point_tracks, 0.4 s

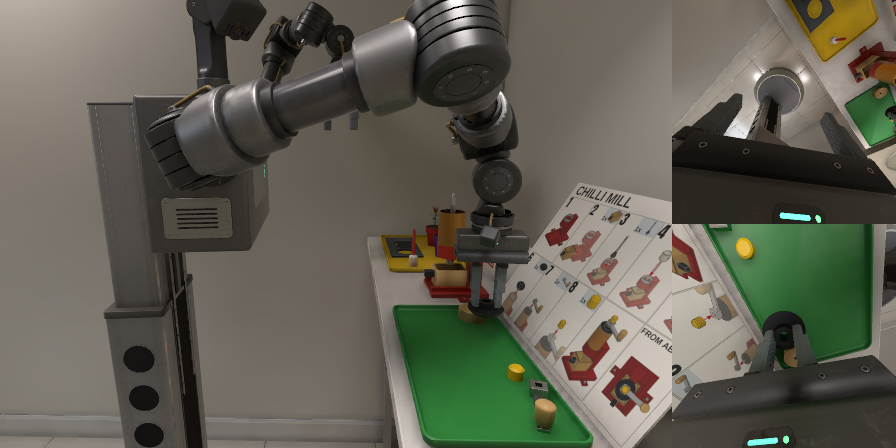R 261 130 691, 1 98 22, -98 -3 17, 25. L 11 -266 1075, 1 97 22, 58 18 -80, 110. Camera 364, -1 -98 -22
0: (490.3, 231.0, 0.664)
1: (498.9, 298.9, 0.687)
2: (471.6, 297.4, 0.695)
10: (338.8, 77.7, 1.049)
11: (353.9, 124.1, 1.023)
12: (325.7, 125.1, 1.127)

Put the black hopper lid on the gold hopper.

0: (475.7, 178.4, 0.720)
1: (478.9, 241.7, 0.751)
2: (463.9, 243.2, 0.742)
10: (338.8, 77.8, 1.050)
11: (353.8, 124.2, 1.025)
12: (325.7, 125.2, 1.128)
